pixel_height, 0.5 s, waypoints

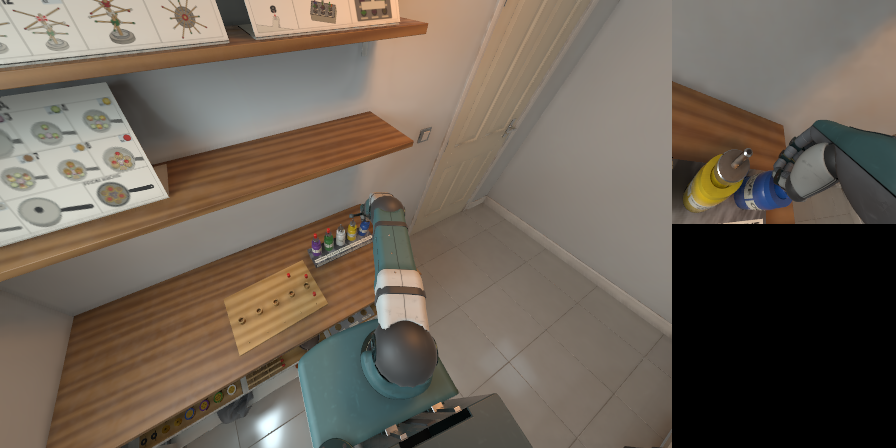R 147 913 807, 0 100 0, 5 0 100, 0, tips 17 45 119, 20 55 122, 5 58 122. Base. Camera 1059, 0 76 65, 100 0 0

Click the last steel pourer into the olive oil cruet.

R362218156499499500500t501514494i500487496m500493499 B500500500
